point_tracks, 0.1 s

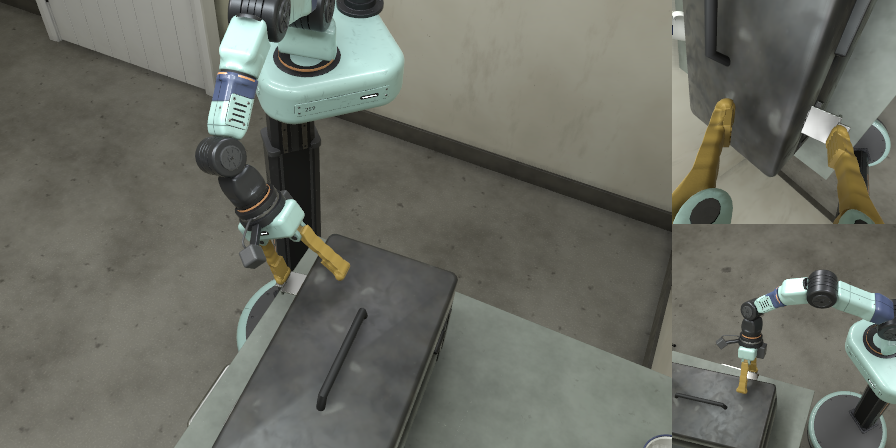R -38 69 1035, 50 70 51, -78 10 62, 100. Camera 1022, 0 -64 -77
0: (264.0, 212.1, 0.973)
1: (341.2, 267.6, 0.997)
2: (279.4, 272.5, 1.072)

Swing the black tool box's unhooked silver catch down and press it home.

0: (264.2, 213.0, 0.975)
1: (341.3, 268.4, 0.999)
2: (279.5, 273.3, 1.074)
